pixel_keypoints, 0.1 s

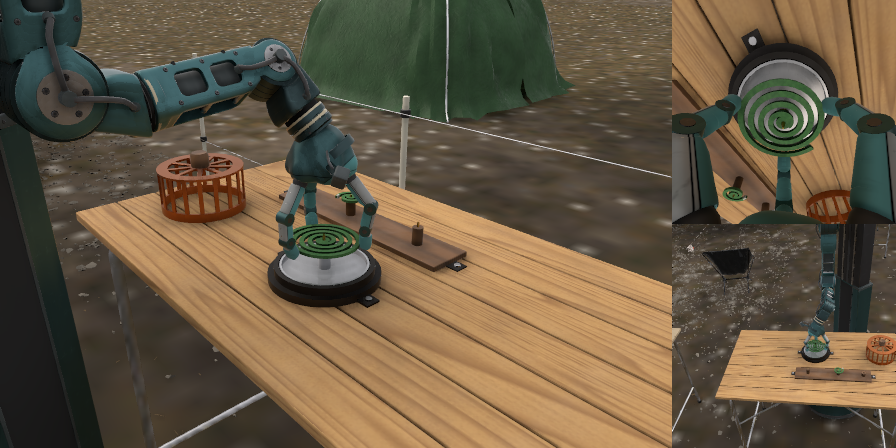R -20 17 805, 0 91 41, -97 -9 21, 100, tips 0 -63 153, 49 28 153, -48 27 153. Base. Camera 411, 0 -91 -41

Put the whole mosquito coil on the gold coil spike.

R484396500520520501450510498t500501500i500499500m501500500 B500500500
